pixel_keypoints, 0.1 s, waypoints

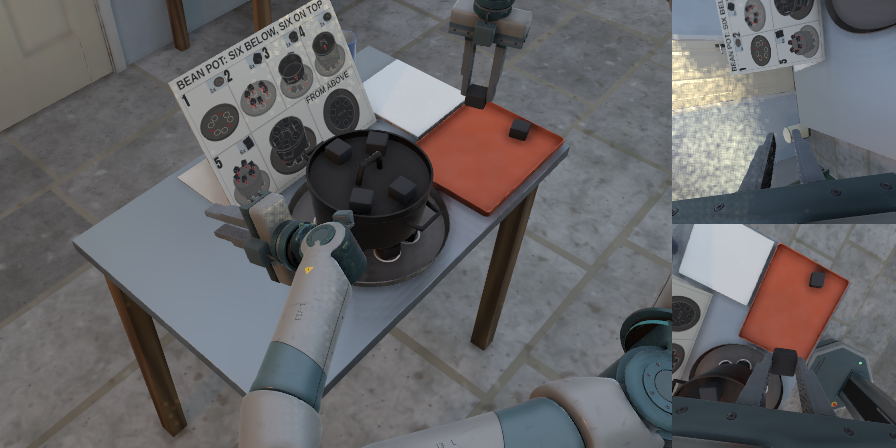R 263 -248 1321, 1 68 74, 91 29 -28, 37. L -179 -4 1104, -68 -18 71, 30 82 49, 28. Base. Camera 1040, 0 -67 -74

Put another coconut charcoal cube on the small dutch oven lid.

R615231479597310482619323480 L431516500390513500378476500 B500500500
